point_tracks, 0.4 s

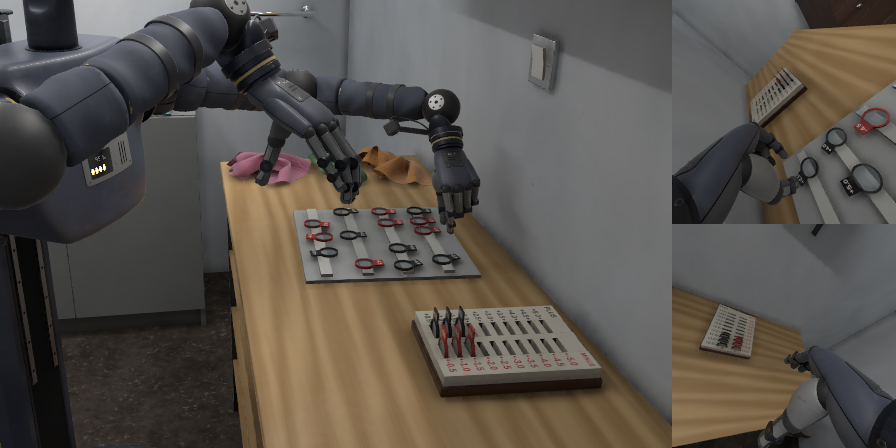R -37 -52 915, -3 92 39, 95 14 -27, 96, tips 15 -12 123, 21 106 124, 4 106 125, -13 107 122, -28 104 102. L 211 -3 1386, 5 93 37, -13 -37 92, 17, tips 16 -25 125, 15 -69 126, 6 -44 74, -10 -40 66, -21 -39 59. Base. Camera 627, 3 -92 -39
0: (306.7, 86.4, 0.868)
1: (262.6, 176.0, 0.931)
2: (350.1, 187.7, 0.900)
3: (0.015, -0.012, 0.123)
4: (0.021, 0.106, 0.124)
5: (0.004, 0.106, 0.125)
6: (-0.013, 0.107, 0.122)
7: (-0.028, 0.104, 0.102)
10: (446.9, 160.5, 1.341)
11: (443.8, 217.8, 1.403)
12: (449.0, 224.9, 1.369)
13: (0.016, -0.025, 0.125)
14: (0.015, -0.069, 0.126)
15: (0.006, -0.044, 0.074)
16: (-0.010, -0.040, 0.066)
17: (-0.021, -0.039, 0.059)
base: (0.000, 0.000, 0.000)

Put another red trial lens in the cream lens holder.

0: (306.6, 86.2, 0.868)
1: (262.6, 175.9, 0.931)
2: (350.1, 187.6, 0.900)
10: (447.0, 156.7, 1.438)
11: (438.4, 210.7, 1.498)
12: (443.2, 217.1, 1.465)
15: (0.006, -0.043, 0.074)
16: (-0.010, -0.040, 0.065)
17: (-0.022, -0.039, 0.059)
